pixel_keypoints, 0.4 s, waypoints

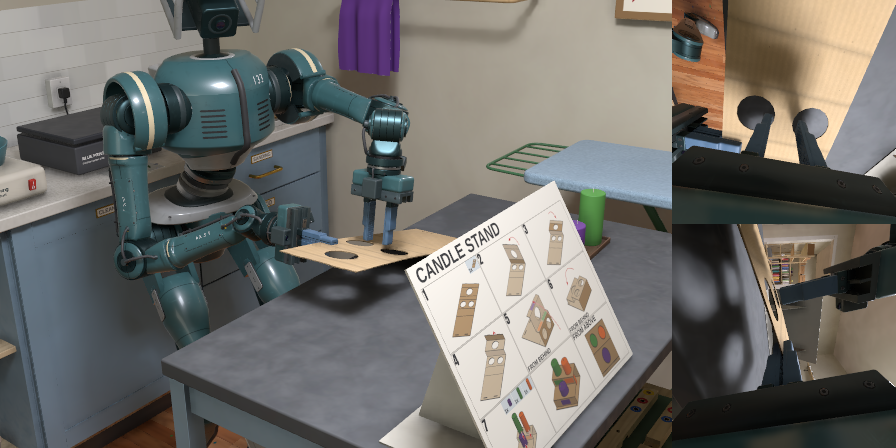R -12 38 1596, 77 19 -61, 8 -98 -20, 1. L 79 23 1600, -8 97 21, 79 19 -59, 34. Camera 1498, -3 -94 -35

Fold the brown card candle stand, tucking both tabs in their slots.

R448509500492533499495520502 L546392512556488501541486504
